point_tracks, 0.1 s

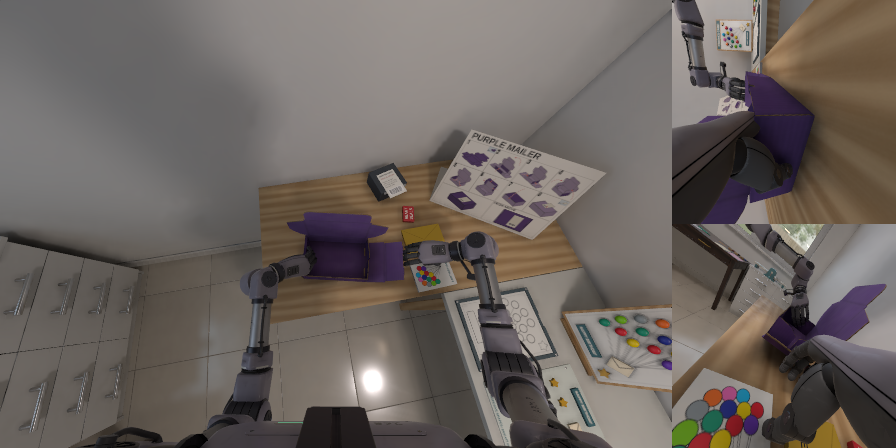R 293 142 820, -21 35 91, -98 -11 -18, 63, tips 14 7 124, 24 86 125, 5 83 125, -14 86 122, -36 86 110. L -120 122 843, 8 -40 91, -99 -12 3, 3, tips 15 -46 122, 22 -65 124, 5 -64 124, -12 -64 121, -32 -64 109. Base. Head 0 69. Camera 856, 0 -36 -93
0: (435.5, 254.3, 0.711)
1: (425.3, 262.6, 0.828)
2: (404.7, 260.8, 0.812)
3: (0.014, 0.007, 0.124)
4: (0.024, 0.086, 0.125)
5: (0.005, 0.083, 0.125)
6: (-0.014, 0.086, 0.122)
7: (-0.036, 0.086, 0.110)
10: (295.3, 274.9, 0.733)
11: (300.0, 255.1, 0.843)
12: (306.1, 255.9, 0.843)
13: (0.015, -0.046, 0.122)
14: (0.022, -0.065, 0.124)
15: (0.005, -0.064, 0.124)
16: (-0.012, -0.064, 0.121)
17: (-0.032, -0.064, 0.109)
base: (0.000, 0.000, 0.000)
head: (0.001, 1.200)

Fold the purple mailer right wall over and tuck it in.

0: (432.5, 253.7, 0.692)
1: (416.3, 262.0, 0.810)
2: (396.9, 259.3, 0.781)
3: (0.015, 0.007, 0.124)
5: (0.005, 0.088, 0.125)
6: (-0.014, 0.087, 0.121)
10: (295.7, 278.2, 0.743)
11: (300.8, 257.1, 0.850)
12: (306.0, 257.8, 0.850)
13: (0.021, -0.079, 0.101)
14: (0.021, -0.047, 0.118)
15: (0.005, -0.055, 0.121)
16: (-0.012, -0.058, 0.120)
17: (-0.031, -0.063, 0.108)
head: (-0.001, 1.200)
